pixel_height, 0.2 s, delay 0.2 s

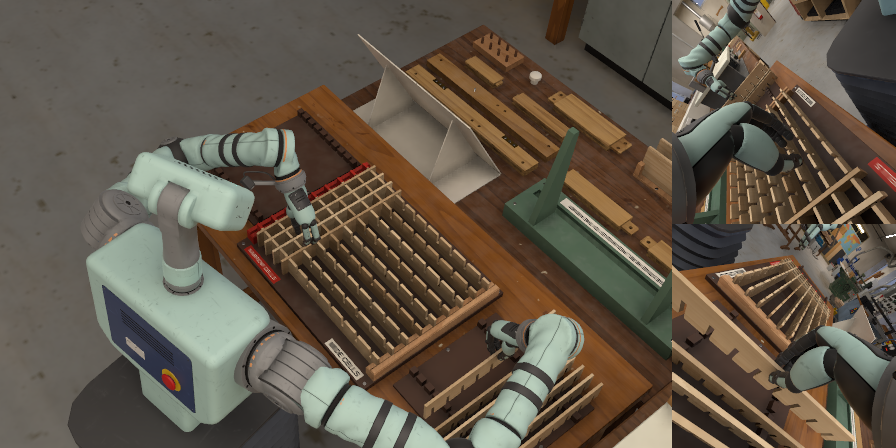R 310 1471 844, 0 100 0, -60 0 80, 2, tips 13 32 104, 18 46 105, 3 46 105. L -75 1433 1103, 0 100 0, -60 0 80, 20, tips 12 -23 105, 18 -56 105, 4 -55 106. Base. Camera 1585, 0 78 62, 100 0 0

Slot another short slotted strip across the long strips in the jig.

R480334115500500501499t501511496i499493498m501497498 L302235152500500500501t500500500i500500500m500500500 B500500500
